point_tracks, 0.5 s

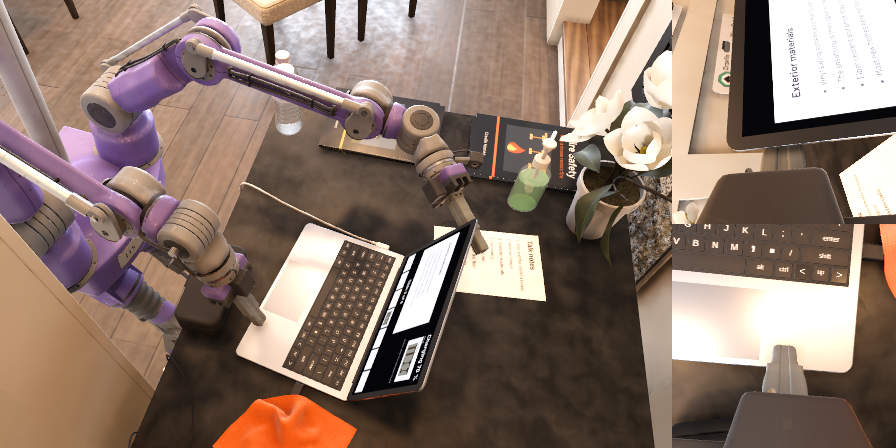R -139 166 923, 32 66 68, -39 75 -54, 0. L 239 36 869, 38 87 -32, -30 45 84, 0. Camera 875, 0 -58 -81
0: (225.7, 277.1, 0.841)
1: (259.4, 312.0, 0.929)
2: (254.1, 321.5, 0.918)
10: (445.8, 184.2, 0.907)
11: (475.2, 247.1, 0.877)
12: (481.6, 242.2, 0.861)

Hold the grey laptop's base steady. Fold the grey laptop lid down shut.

0: (226.0, 278.2, 0.843)
1: (259.7, 312.7, 0.931)
2: (254.3, 322.4, 0.920)
10: (423.6, 155.1, 0.867)
11: (447.6, 223.4, 0.856)
12: (455.6, 219.4, 0.840)
